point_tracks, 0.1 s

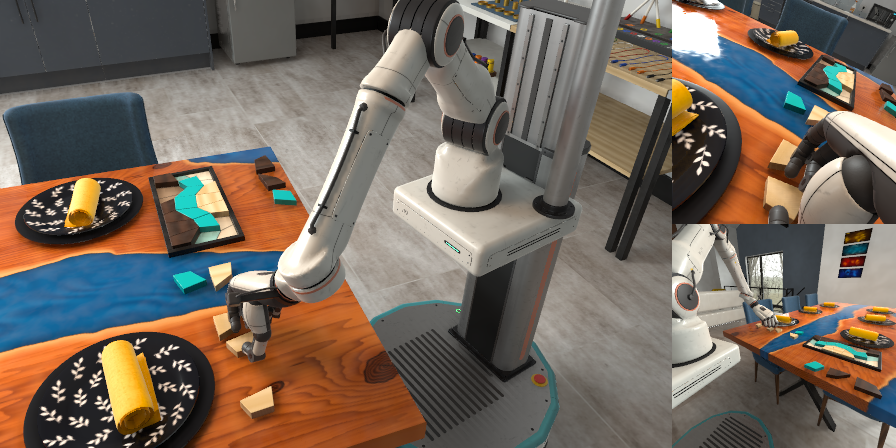R -177 222 1041, -23 86 45, -47 -51 72, 22, tips 24 36 155, 24 97 157, 9 62 105, -14 58 93, -31 55 84. Base. Camera 798, 0 -82 -57
0: (251.5, 289.5, 0.987)
1: (244.9, 348.5, 1.025)
2: (237.1, 333.7, 1.056)
3: (0.024, 0.036, 0.155)
4: (0.024, 0.097, 0.157)
5: (0.009, 0.062, 0.105)
6: (-0.014, 0.058, 0.093)
7: (-0.031, 0.055, 0.084)
base: (0.000, 0.000, 0.000)

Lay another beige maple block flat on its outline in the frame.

0: (252.0, 291.1, 0.989)
1: (245.0, 349.4, 1.029)
2: (237.8, 335.6, 1.057)
3: (0.024, 0.036, 0.154)
4: (0.024, 0.095, 0.156)
5: (0.008, 0.062, 0.105)
6: (-0.014, 0.057, 0.093)
7: (-0.030, 0.055, 0.084)
